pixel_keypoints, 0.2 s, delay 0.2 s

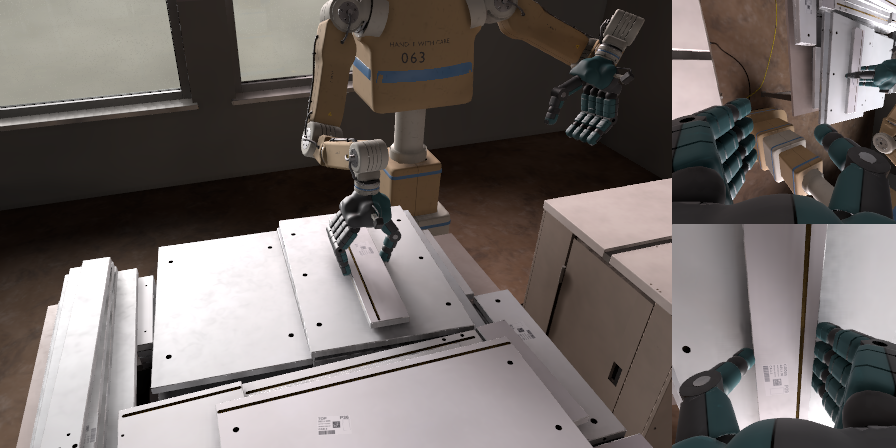R 70 78 1390, -2 88 48, -98 8 -19, 84, tips 0 -55 180, 43 55 184, 14 55 184, -14 55 184, -43 55 184. L 617 -265 1464, -42 88 24, -86 -30 -40, 90, tips 0 59 180, 43 -56 184, 14 -56 184, -14 -56 184, -43 -56 184. Camera 1683, -1 -84 -54

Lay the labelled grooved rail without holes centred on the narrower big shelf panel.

R529482501548542501506548500t500499500i500501500m500501500r500501500l500501500 L754286500715337499745362501t500500500i500499500m500500500r500500500l500500500
